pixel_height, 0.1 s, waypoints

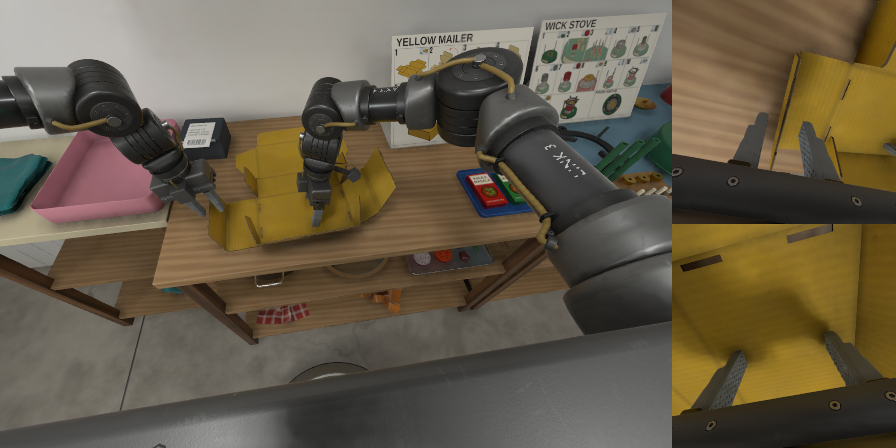R -62 553 441, -17 98 -4, 22 0 -97, 86. L -295 493 392, 16 99 4, 96 -17 22, 35. Base. Head -8 55. Camera 569, 0 82 58, 100 0 0

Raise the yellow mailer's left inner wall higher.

R312210002500500500501 L213210061500500501500 B500500500
